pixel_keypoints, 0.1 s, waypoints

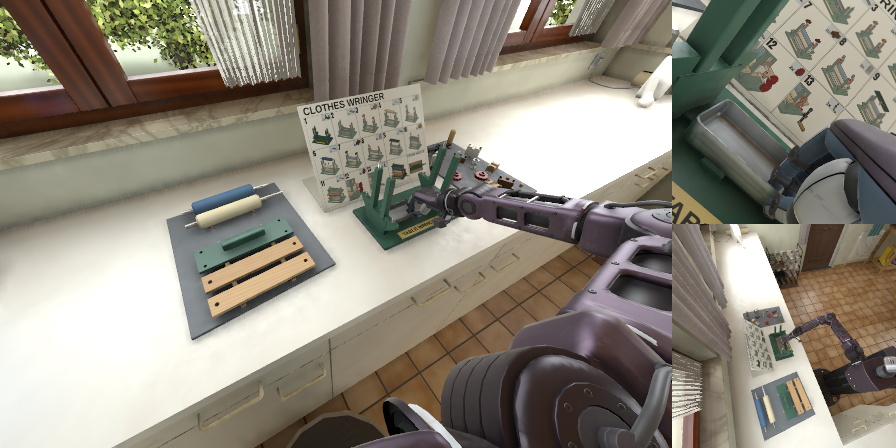R 222 -30 699, -13 50 85, -48 -78 39, 0, tips 13 35 104, 20 44 105, 4 44 105, -9 36 47, -18 35 43. Base. Head -28 46. Camera 513, 0 -69 -72

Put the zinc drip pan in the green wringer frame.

R595444499578489497572477502t500498500i500503500m500503500r500500500l500500500 B500501500 E501500
